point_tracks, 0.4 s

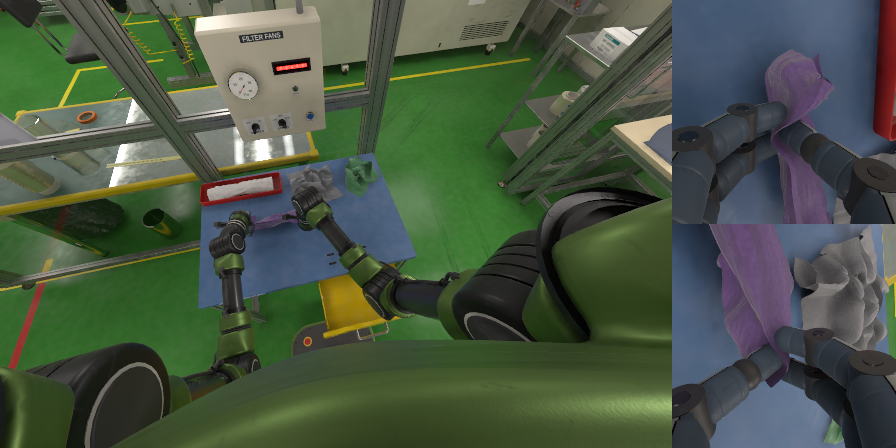R -121 -43 925, -16 -20 97, -1 -98 -20, 0, tips 0 -9 144, 12 3 146, -12 2 146. L -337 2 900, -10 4 99, 4 -100 4, 0, tips 0 6 146, 12 -6 146, -12 -8 148. Base. Camera 1709, 0 -47 -88
0: (306.1, 217.6, 0.809)
1: (305.0, 214.9, 0.927)
2: (304.9, 209.9, 0.923)
3: (0.000, -0.009, 0.144)
4: (0.012, 0.003, 0.146)
5: (-0.012, 0.002, 0.146)
10: (239.1, 222.4, 0.780)
11: (248.7, 221.1, 0.900)
12: (248.5, 226.2, 0.899)
13: (0.000, 0.006, 0.146)
14: (0.012, -0.006, 0.146)
15: (-0.012, -0.008, 0.148)
base: (0.000, 0.000, 0.000)

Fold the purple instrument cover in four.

0: (308.9, 228.4, 0.821)
1: (307.4, 223.7, 0.938)
2: (307.3, 218.9, 0.934)
3: (0.000, 0.011, 0.134)
4: (0.012, -0.011, 0.138)
5: (-0.012, -0.014, 0.138)
10: (242.0, 234.4, 0.791)
11: (250.8, 230.3, 0.910)
12: (250.6, 235.4, 0.910)
13: (0.000, -0.017, 0.133)
14: (0.012, 0.009, 0.138)
15: (-0.012, 0.013, 0.138)
